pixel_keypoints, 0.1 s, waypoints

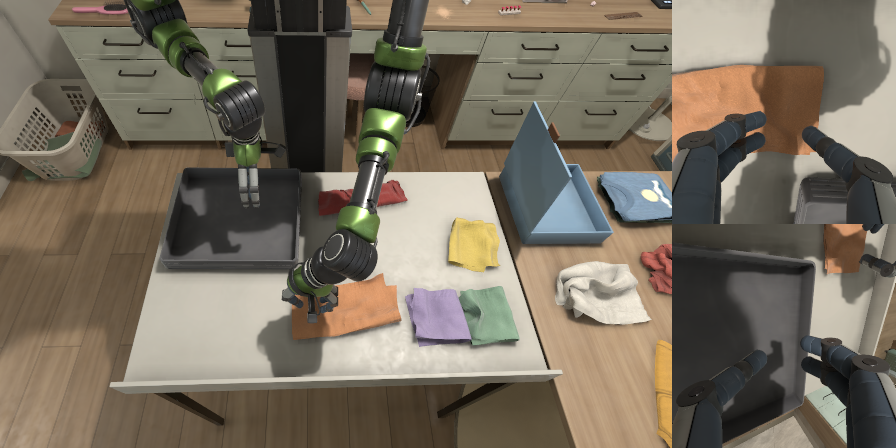R -198 -63 899, -2 88 48, 13 48 -87, 33, tips 0 -26 146, 12 24 147, -12 24 147. L -55 176 848, -3 55 83, -100 -2 -3, 35, tips 0 27 146, 12 -25 147, -12 -25 147. Base. Camera 868, 3 -55 -83

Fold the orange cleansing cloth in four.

R410385500416452503414467496t500500500i500501500m500500500 L469589524460623521482622522t500500500i500500500m500500500 B500500500
